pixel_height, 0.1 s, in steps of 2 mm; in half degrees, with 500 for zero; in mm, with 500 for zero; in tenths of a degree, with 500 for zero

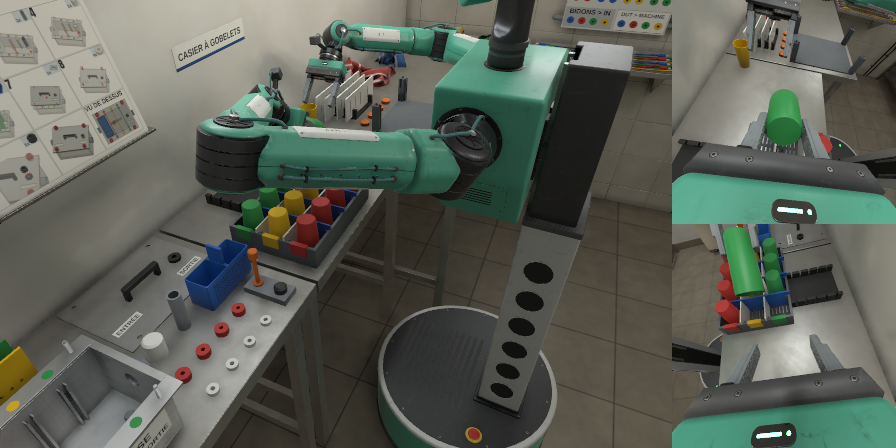R -74 559 1321, -29 71 -64, -90 1 43, 74. L -110 538 1118, 36 58 73, 90 -1 -43, 48. Base. Camera 1618, -2 61 79, 100 4 0

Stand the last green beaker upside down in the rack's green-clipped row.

R315100523518500492500 L299124538483500509492 B500500500
